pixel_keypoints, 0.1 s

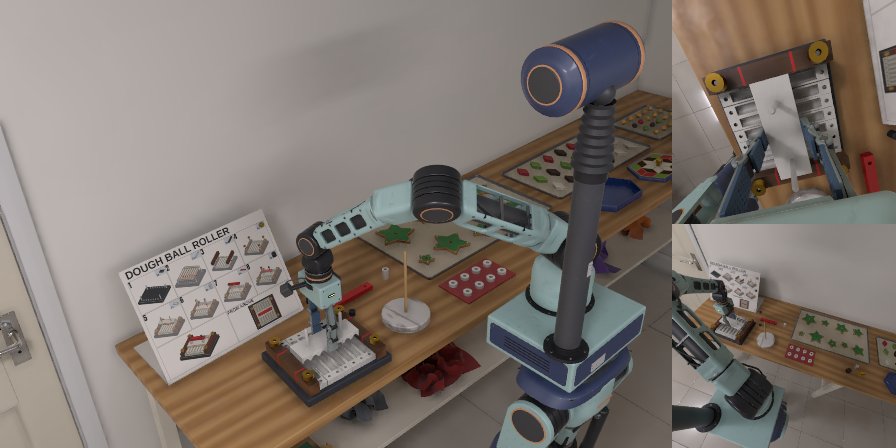R -29 273 1722, 6 85 53, -58 -40 71, 55. Base. Camera 1210, -6 -85 -52

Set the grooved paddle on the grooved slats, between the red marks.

R484610502495678505481658499 B500500500
